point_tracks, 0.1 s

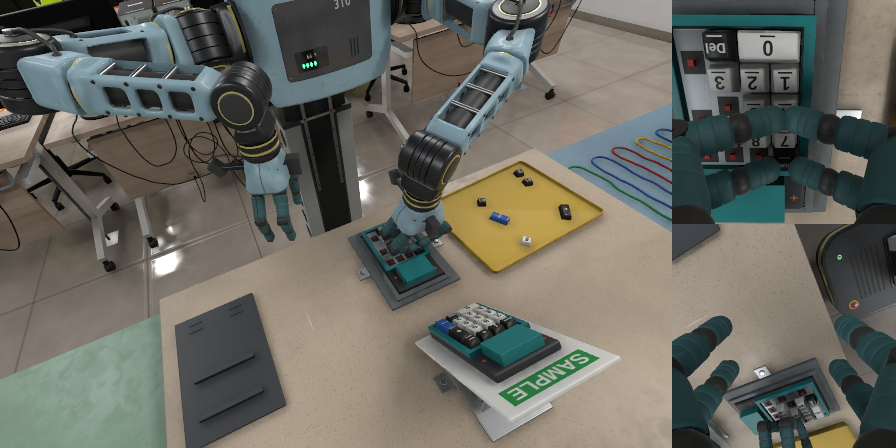R -92 -15 601, 13 68 72, 4 -73 69, 70, tips 19 -43 131, 19 43 131, -19 43 131, -19 -43 131. L 146 37 661, 7 58 81, 92 -36 18, 0, tips 19 7 109, 19 -7 109, -19 -10 106, -19 11 106. Base. Camera 543, -13 -69 -72
0: (263.6, 158.7, 0.515)
1: (278.9, 233.5, 0.570)
2: (286.3, 197.3, 0.632)
3: (0.019, -0.043, 0.131)
4: (0.019, 0.043, 0.131)
5: (-0.019, 0.043, 0.131)
6: (-0.019, -0.043, 0.131)
10: (418.8, 203.4, 0.563)
11: (415.1, 240.4, 0.662)
12: (406.0, 244.2, 0.659)
13: (0.019, 0.007, 0.109)
14: (0.019, -0.007, 0.109)
15: (-0.019, -0.010, 0.106)
16: (-0.019, 0.011, 0.106)
base: (0.000, 0.000, 0.000)

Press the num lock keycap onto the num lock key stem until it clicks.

0: (264.0, 159.4, 0.514)
1: (279.1, 234.3, 0.569)
2: (286.5, 197.9, 0.631)
3: (0.019, -0.044, 0.131)
10: (419.8, 206.5, 0.566)
11: (415.5, 241.8, 0.667)
12: (406.4, 245.6, 0.663)
13: (0.019, 0.005, 0.107)
14: (0.019, -0.005, 0.107)
15: (-0.019, -0.006, 0.107)
16: (-0.019, 0.006, 0.107)
